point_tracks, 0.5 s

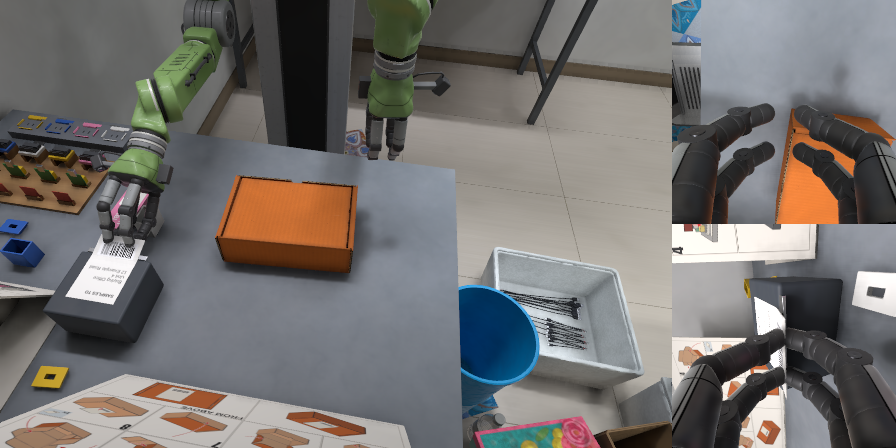R -353 23 665, -16 96 -22, 4 23 97, 0, tips 19 -5 145, 18 5 145, -18 5 146, -18 -5 145. L 80 -136 714, -3 62 79, 2 79 -62, 15, tips 18 15 147, 18 -15 146, -18 -15 147, -18 16 146. Base. Camera 634, 3 -62 -79
0: (139.8, 169.2, 0.692)
1: (117.1, 236.0, 0.656)
2: (123.9, 238.3, 0.675)
3: (0.019, -0.005, 0.145)
4: (0.018, 0.005, 0.145)
5: (-0.018, 0.005, 0.146)
6: (-0.018, -0.005, 0.145)
10: (389.6, 86.0, 0.619)
11: (381.3, 152.6, 0.703)
12: (379.5, 139.4, 0.725)
13: (0.018, 0.015, 0.147)
14: (0.018, -0.015, 0.146)
15: (-0.018, -0.015, 0.147)
16: (-0.018, 0.016, 0.146)
base: (0.000, 0.000, 0.000)

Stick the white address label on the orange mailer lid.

0: (151.4, 135.8, 0.689)
1: (123.8, 195.8, 0.635)
2: (130.0, 201.2, 0.654)
3: (0.018, 0.025, 0.124)
4: (0.018, -0.038, 0.109)
5: (-0.018, -0.038, 0.108)
6: (-0.018, 0.038, 0.109)
10: (389.6, 85.6, 0.619)
11: (381.3, 152.3, 0.703)
12: (379.5, 139.1, 0.724)
13: (0.018, 0.016, 0.147)
14: (0.018, -0.016, 0.147)
16: (-0.018, 0.016, 0.147)
